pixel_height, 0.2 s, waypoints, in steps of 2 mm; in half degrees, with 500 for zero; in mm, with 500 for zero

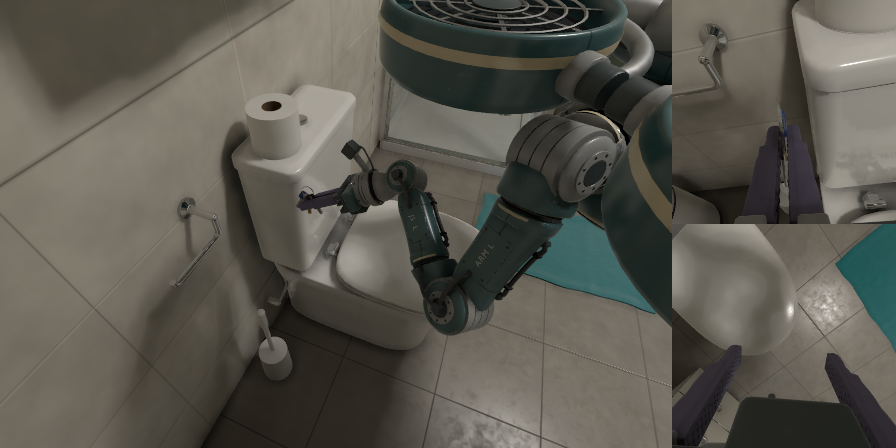R 394 392 705, 0 100 0, 93 0 38, 80. L -67 524 542, -81 52 28, 39 11 92, 5. Camera 1277, -1 74 68, 100 1 0

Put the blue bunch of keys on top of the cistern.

R523102443500500500500 L319178390512498488495
